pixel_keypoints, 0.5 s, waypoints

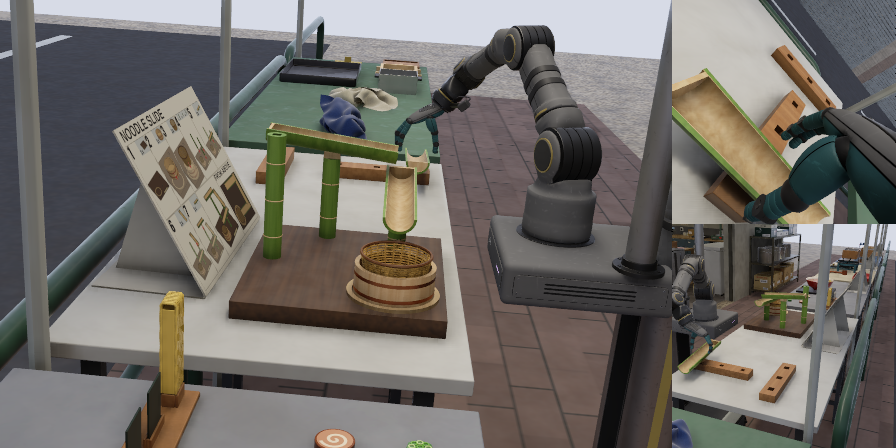R 198 -185 2132, -6 94 32, -100 -8 5, 73, tips 13 -4 104, 18 82 105, 4 82 105. Base. Camera 582, 6 -95 -32

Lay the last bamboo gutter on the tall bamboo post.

R583324503597399503562394503t500501500i499500500m500500500
